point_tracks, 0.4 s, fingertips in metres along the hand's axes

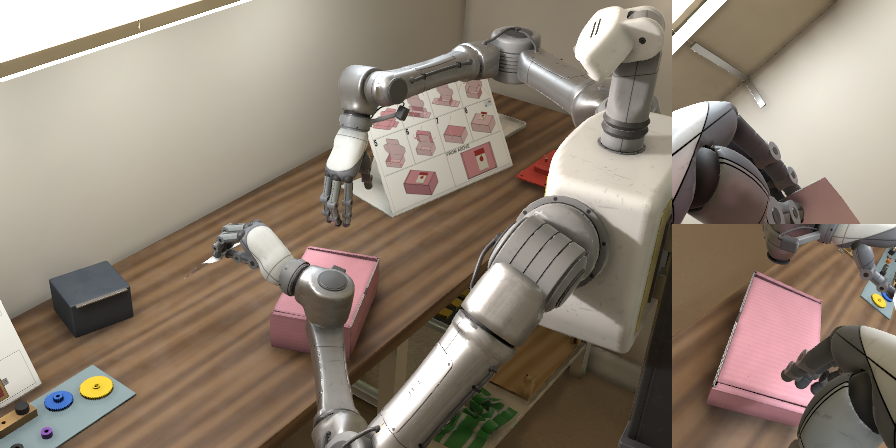R 42 -44 1803, 15 76 63, -50 60 -62, 104, tips 9 -10 133, 24 109 136, 7 112 136, -11 113 131. L -192 45 1616, -74 13 66, 37 90 24, 0, tips 17 -42 133, 24 -55 135, 7 -56 134, -11 -54 131. Base. Camera 1063, 2 -86 -52
0: (347.4, 152.4, 1.727)
1: (370.6, 183.3, 1.841)
2: (340.5, 219.6, 1.764)
3 thumb: (0.009, -0.010, 0.133)
4 index: (0.024, 0.109, 0.136)
5 middle: (0.007, 0.112, 0.136)
6 ring: (-0.011, 0.113, 0.131)
10: (274.2, 239.7, 1.537)
11: (230.2, 252.7, 1.618)
12: (225.8, 242.8, 1.614)
13 thumb: (0.017, -0.042, 0.133)
14 index: (0.024, -0.055, 0.135)
15 middle: (0.007, -0.056, 0.134)
16 ring: (-0.011, -0.054, 0.131)
base: (0.000, 0.000, 0.000)

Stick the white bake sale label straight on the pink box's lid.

0: (347.5, 152.2, 1.727)
1: (370.6, 183.2, 1.841)
2: (340.6, 219.4, 1.765)
3 thumb: (0.008, -0.010, 0.133)
4 index: (0.024, 0.113, 0.135)
6 ring: (-0.011, 0.114, 0.131)
10: (335.3, 229.7, 1.571)
11: (284.4, 247.0, 1.641)
12: (279.7, 237.6, 1.635)
13 thumb: (0.013, -0.047, 0.131)
14 index: (0.024, -0.052, 0.134)
15 middle: (0.007, -0.055, 0.134)
